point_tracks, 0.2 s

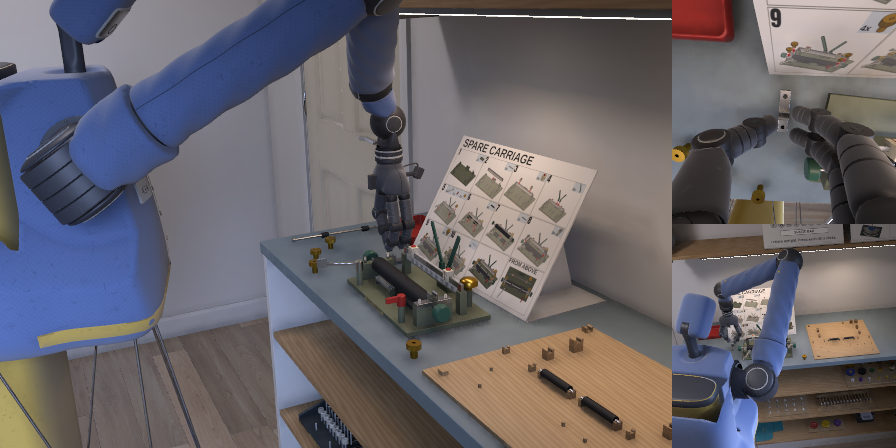R 123 33 1659, 5 95 31, 39 27 -88, 14, tips 0 -19 177, 15 18 178, -15 18 178. Base. Camera 597, -5 -95 -30
0: (388.8, 185.8, 1.621)
1: (386.8, 235.6, 1.674)
2: (393.9, 240.0, 1.643)
3: (0.000, -0.019, 0.177)
4: (0.015, 0.018, 0.178)
5: (-0.015, 0.018, 0.178)
base: (0.000, 0.000, 0.000)

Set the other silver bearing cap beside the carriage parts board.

0: (387.6, 171.0, 1.595)
1: (386.2, 222.0, 1.647)
2: (392.1, 226.3, 1.616)
5: (-0.015, 0.017, 0.178)
